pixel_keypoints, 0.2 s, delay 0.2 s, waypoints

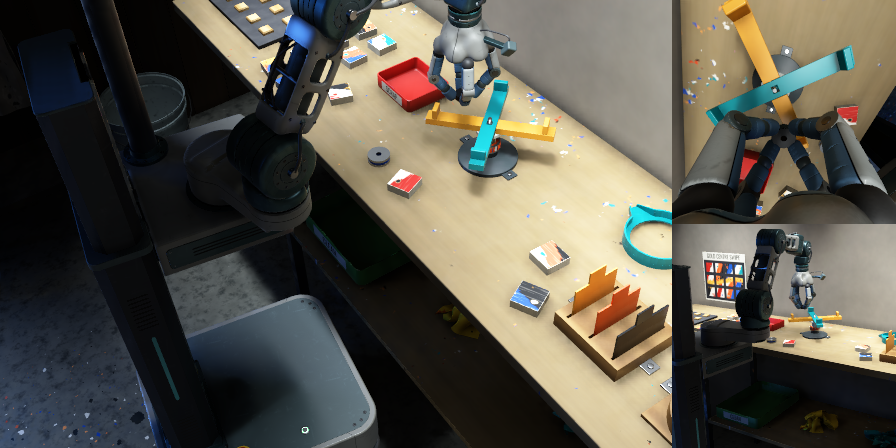R 244 -254 1609, 9 69 71, -99 10 3, 23, tips 0 -21 156, 21 0 156, 0 21 156, -21 0 157. Base. Camera 1961, -9 -70 -71

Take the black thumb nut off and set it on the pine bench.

R573205528581286523568280530t500521488i466500477m500467477r535500476 B500500500
